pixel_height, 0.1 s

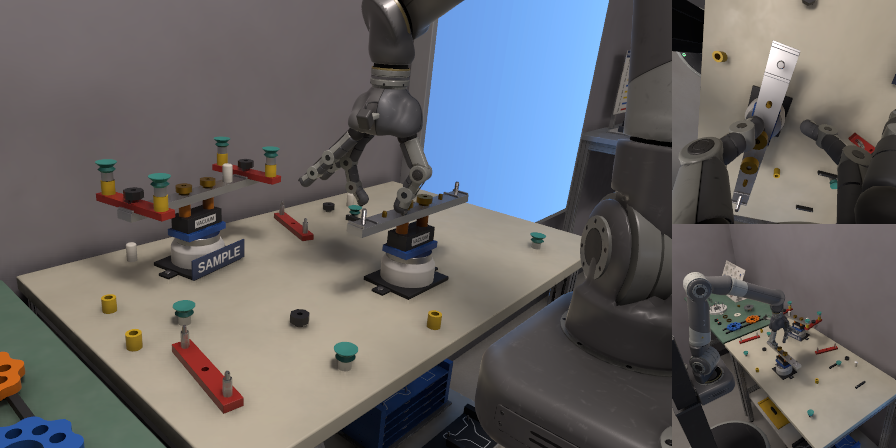R 88 267 874, 0 100 0, -88 1 48, 46, tips 0 -38 177, 30 125 157, 0 31 178, -30 124 158. Base. Camera 428, 2 34 94, 100 -6 0

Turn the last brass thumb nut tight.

R375192161501500501493t500508499i500500500m500500500r500501499 B500500500
